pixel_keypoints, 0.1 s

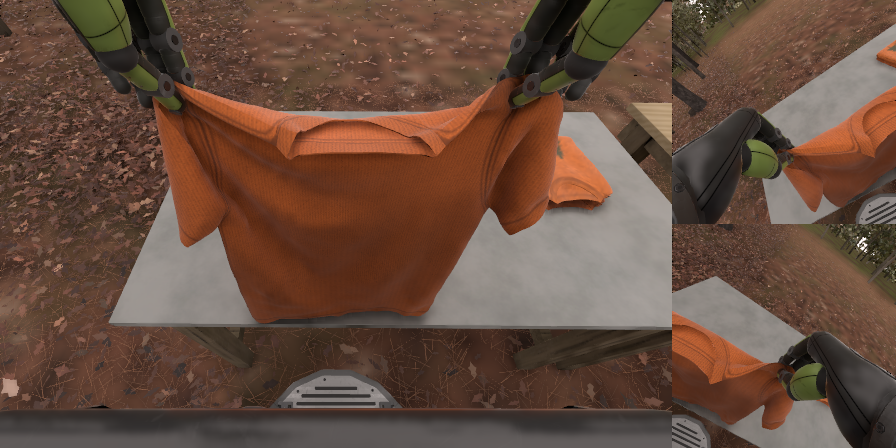R 156 -102 240, -14 54 83, -6 -84 54, 0, tips 18 53 119, 22 62 127, 3 52 124, -13 49 122, -27 51 109. L -133 -107 239, 15 54 83, -7 84 -53, 0, tips 15 -42 123, 22 -51 126, 3 -47 125, -13 -47 122, -27 -49 109. Base. Head 0 55. Camera 573, 0 -57 -82

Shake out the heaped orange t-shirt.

R789109700668345624661325619t503526482i496469485m501492495r500500500l500500500 L245102702353336624361315619t507460474i495529484m502513493r500500500l500500500 B500500500
